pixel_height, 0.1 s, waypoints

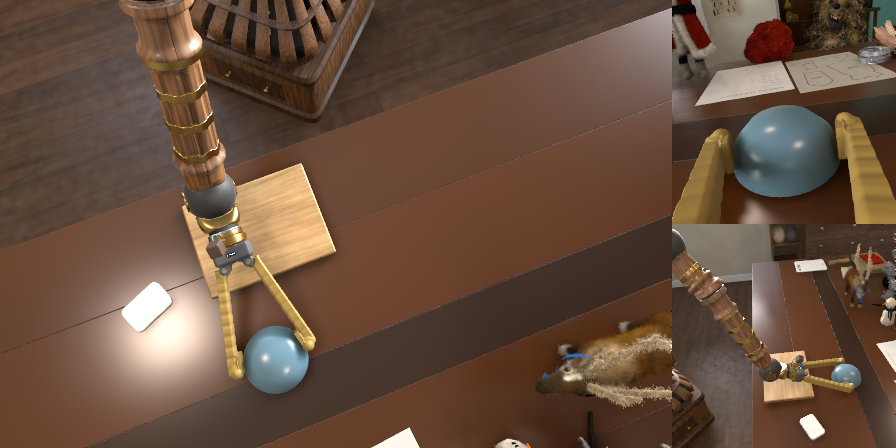R -126 934 -21, 35 26 -90, -93 0 -37, 116. Camera 964, -1 97 24, 100 1 0

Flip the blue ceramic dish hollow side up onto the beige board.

R271354044500500500479
